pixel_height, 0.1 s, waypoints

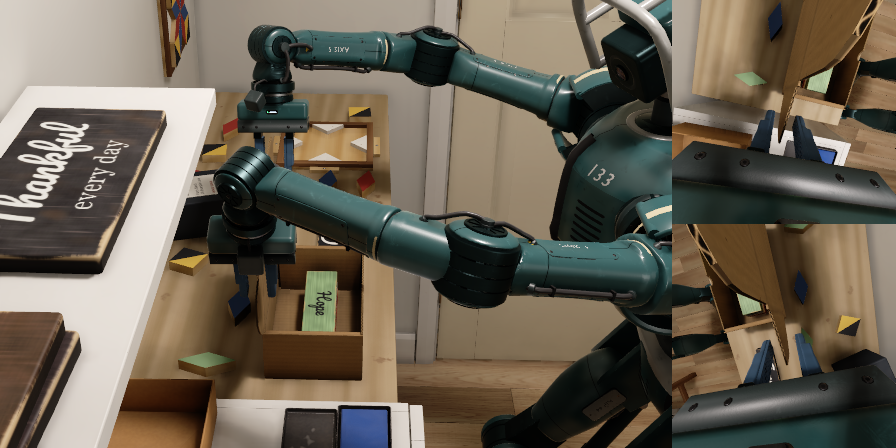R -98 780 1430, 1 96 -28, -100 2 4, 32. L -105 785 1122, 2 96 28, 100 -1 -2, 26. Base. Camera 978, 0 52 85, 100 0 0

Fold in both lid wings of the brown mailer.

R274176194500500500493 L257288188500500500500 B500500500
